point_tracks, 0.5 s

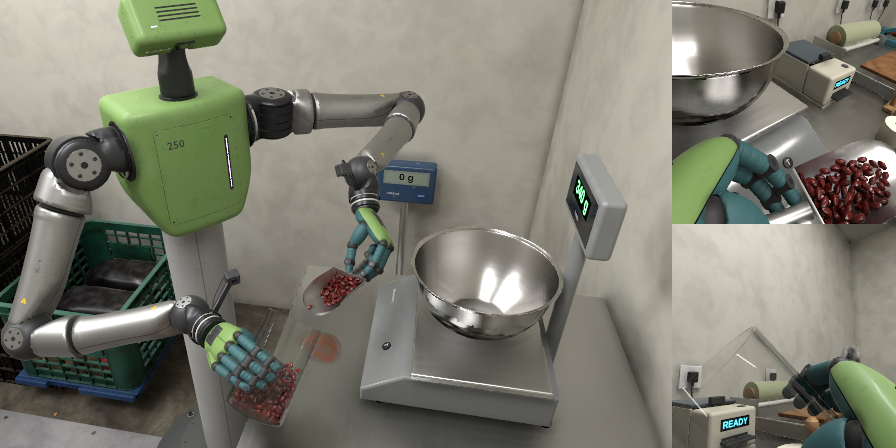R -101 239 858, 83 55 -11, 3 -25 -97, 93, tips 19 -11 123, 20 97 125, 4 96 126, -13 96 122, -28 103 103. L 39 99 1029, -46 88 -7, -78 -37 50, 9, tips 15 -33 124, 24 -60 125, 5 -54 126, -10 -43 56, -22 -42 51. Camera 775, 0 -85 -53
0: (215.6, 326.6, 0.872)
1: (276.7, 367.1, 0.913)
2: (270.9, 368.7, 0.803)
3: (0.019, -0.011, 0.123)
4: (0.020, 0.097, 0.125)
5: (0.004, 0.096, 0.126)
6: (-0.013, 0.096, 0.122)
7: (-0.028, 0.103, 0.103)
10: (382.3, 219.4, 1.037)
11: (348.9, 269.8, 1.036)
12: (360.6, 276.0, 1.022)
13: (0.015, -0.033, 0.124)
14: (0.024, -0.060, 0.125)
15: (0.005, -0.054, 0.126)
16: (-0.010, -0.043, 0.056)
17: (-0.022, -0.042, 0.051)

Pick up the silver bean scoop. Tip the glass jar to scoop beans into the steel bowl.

0: (230.4, 338.0, 0.870)
1: (297.8, 371.5, 0.891)
2: (279.1, 386.2, 0.796)
3: (0.016, 0.025, 0.125)
4: (0.020, 0.068, 0.124)
5: (0.004, 0.068, 0.123)
6: (-0.013, 0.092, 0.122)
10: (405.2, 178.5, 1.020)
11: (376.2, 232.2, 1.012)
12: (385.3, 235.7, 1.004)
13: (0.018, -0.047, 0.120)
14: (0.022, -0.052, 0.122)
15: (0.005, -0.050, 0.124)
16: (-0.011, -0.043, 0.056)
